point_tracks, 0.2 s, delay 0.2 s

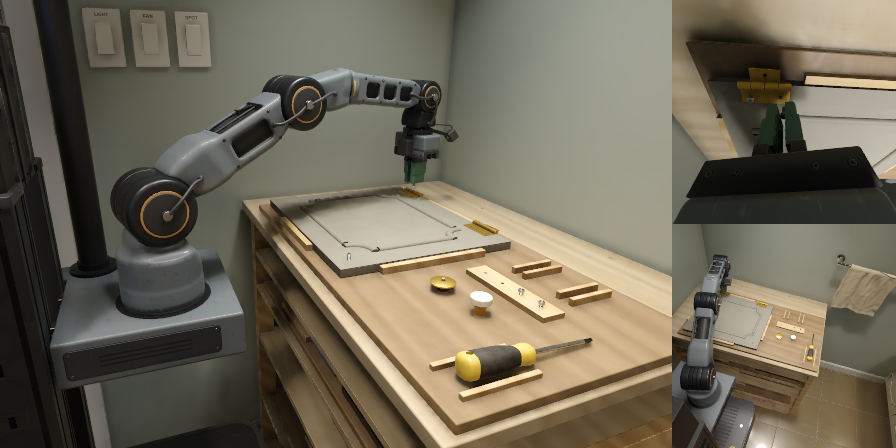R 187 -112 1163, -2 95 32, 60 27 -75, 8. Base. Camera 362, 1 -94 -33
0: (417.2, 125.2, 1.125)
1: (409.3, 174.9, 1.174)
2: (417.6, 177.2, 1.153)
base: (0.000, 0.000, 0.000)

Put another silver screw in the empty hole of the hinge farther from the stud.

0: (416.3, 127.1, 1.131)
1: (409.6, 176.7, 1.178)
2: (415.6, 178.4, 1.163)
